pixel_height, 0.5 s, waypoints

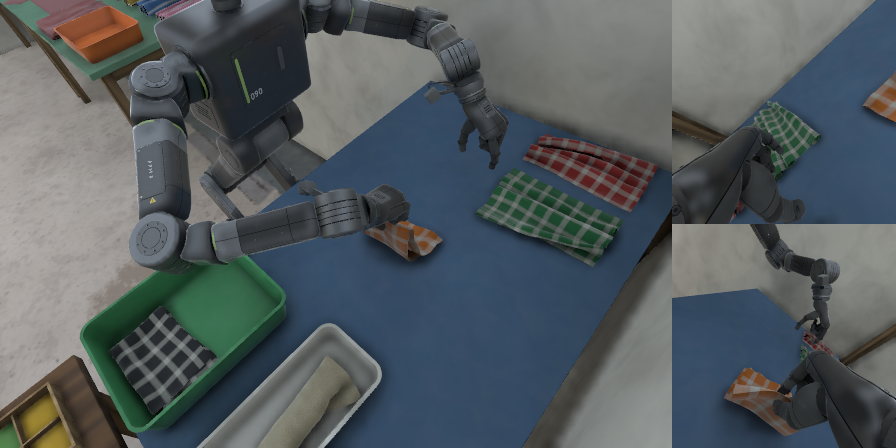R 30 625 484, 12 98 13, 65 -18 74, 0, tips 15 36 124, 17 51 125, 6 44 65, -10 42 57, -22 41 52. L 266 639 673, -1 100 0, -62 0 78, 47, tips 15 -4 124, 15 -90 125, 6 -44 74, -10 -40 66, -22 -39 60. Base. Camera 740, -9 79 61, 99 12 0

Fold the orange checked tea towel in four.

R367254063511500490500t501507498i501493497m500500501r500500500l501500500 L476155102500500500501t500500500i500500500m500500499r500500500l500500500 B500500500
